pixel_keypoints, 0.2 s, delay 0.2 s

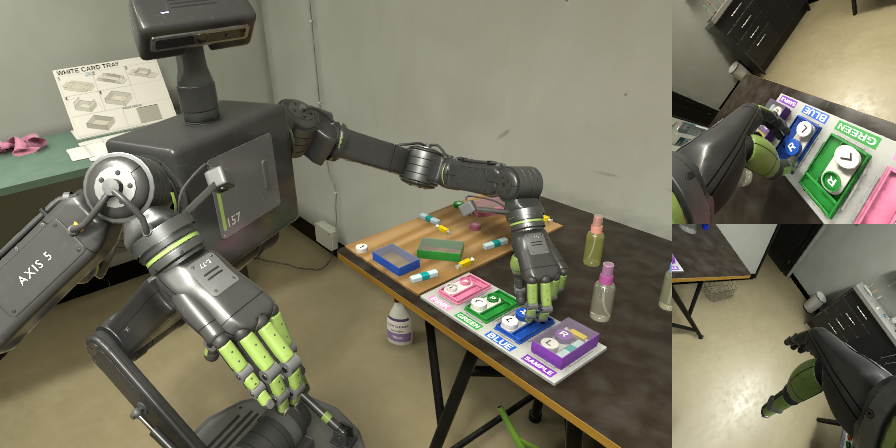R -88 152 552, 8 89 44, 84 17 -51, 96, tips 15 -12 123, 21 106 124, 4 106 125, -13 107 122, -28 104 102. L 344 149 944, 8 89 44, -10 -43 90, 36, tips 15 -21 124, 23 -72 126, 6 -72 125, -10 -40 63, -22 -40 57. Base. Camera 620, -8 -89 -44

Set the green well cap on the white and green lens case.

R397568500 L693503498t500500500i500499500m500499500r500500503l500501502
